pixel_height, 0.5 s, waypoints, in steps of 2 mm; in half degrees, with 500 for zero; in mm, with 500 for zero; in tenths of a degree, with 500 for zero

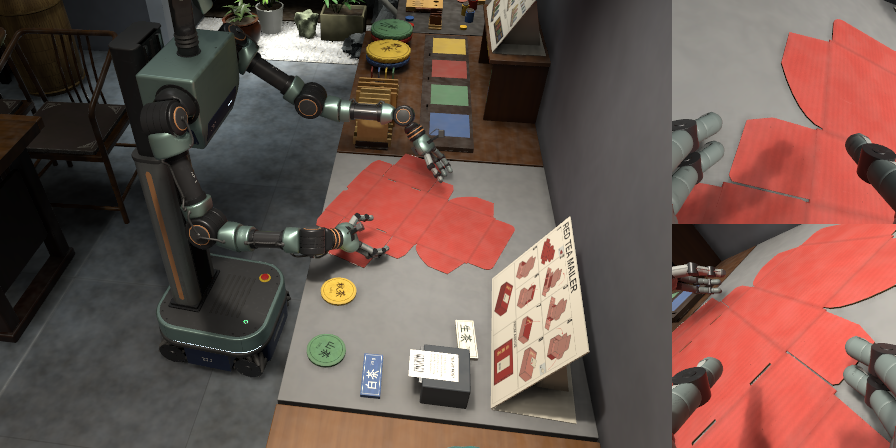R 105 1197 1291, 77 37 51, 34 44 -83, 89, tips 0 -54 146, 12 52 147, -12 52 147. L 345 1201 1588, 56 66 -50, -36 -35 -86, 90, tips 0 54 145, 12 -52 147, -12 -52 147. Base. Camera 2054, -1 67 75, 100 1 0

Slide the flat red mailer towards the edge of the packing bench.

R374235420500500500501t500500500i500500500m500500500 L438178418500500499501t500500501i500500500m500500500 B500500500
